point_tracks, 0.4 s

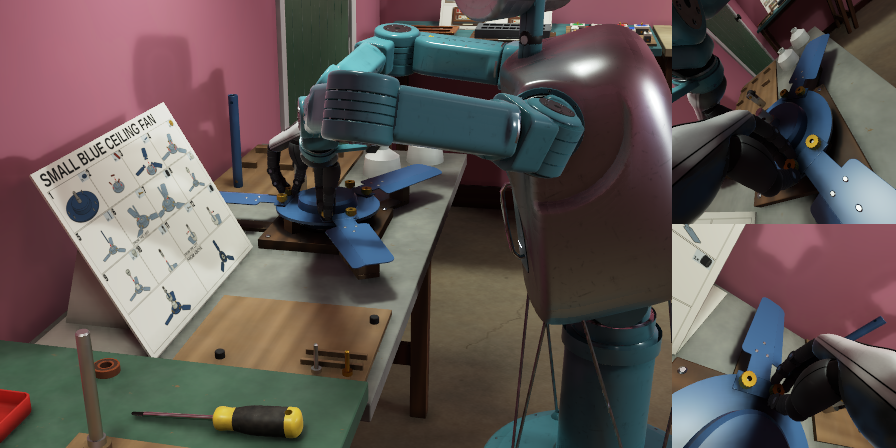R -89 -71 1692, 2 94 35, -82 -19 54, 10, tips 14 33 124, 24 58 125, 6 59 124. L -16 -26 1573, 2 93 36, 10 35 -93, 10, tips 15 -34 124, 24 -59 125, 6 -59 124. Base. Camera 616, -2 -93 -36
0: (285.5, 124.1, 1.650)
1: (294.4, 186.9, 1.684)
2: (281.6, 184.3, 1.700)
3: (0.014, 0.033, 0.124)
4: (0.024, 0.058, 0.125)
5: (0.006, 0.059, 0.124)
10: (324.3, 142.8, 1.530)
11: (326.8, 211.3, 1.559)
12: (325.3, 205.5, 1.587)
13: (0.015, -0.034, 0.124)
14: (0.024, -0.059, 0.125)
15: (0.006, -0.059, 0.124)
base: (0.000, 0.000, 0.000)

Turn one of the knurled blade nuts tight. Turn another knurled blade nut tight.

0: (285.9, 123.9, 1.650)
1: (290.4, 186.8, 1.684)
2: (286.3, 183.9, 1.701)
3: (0.018, 0.052, 0.117)
4: (0.022, 0.050, 0.122)
5: (0.006, 0.051, 0.122)
10: (324.9, 142.2, 1.529)
11: (324.0, 209.5, 1.565)
12: (328.7, 205.8, 1.582)
13: (0.016, -0.052, 0.117)
14: (0.022, -0.052, 0.122)
15: (0.006, -0.052, 0.121)
